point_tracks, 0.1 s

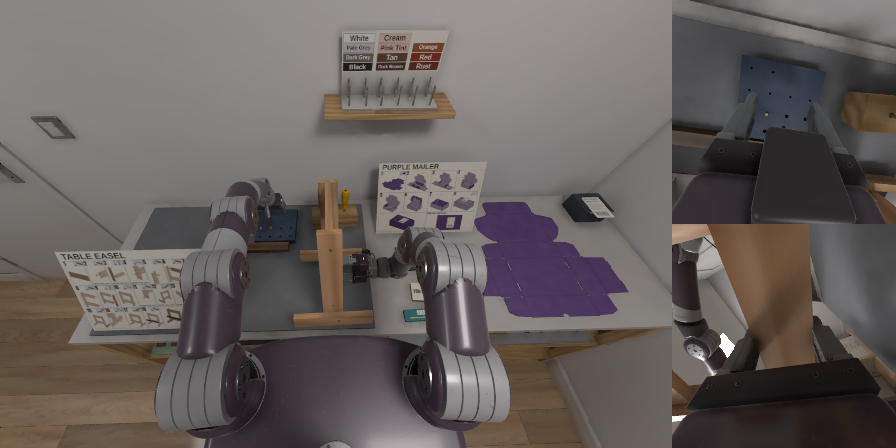R -19 152 853, -100 4 -1, 2 78 63, 70. L -250 -59 1038, -2 25 97, 100 -2 2, 72. Base. Head -1 53. Camera 922, 0 -60 -80
0: (365.4, 267.4, 0.855)
1: (328.8, 259.5, 0.825)
2: (329.7, 277.5, 0.882)
10: (265.8, 198.3, 0.922)
11: (284.5, 208.3, 1.039)
12: (261.5, 208.6, 1.037)
base: (0.000, 0.000, 0.000)
head: (-0.022, 0.925)

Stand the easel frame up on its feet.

0: (362.4, 268.3, 0.866)
1: (326.3, 262.5, 0.836)
2: (327.2, 276.1, 0.893)
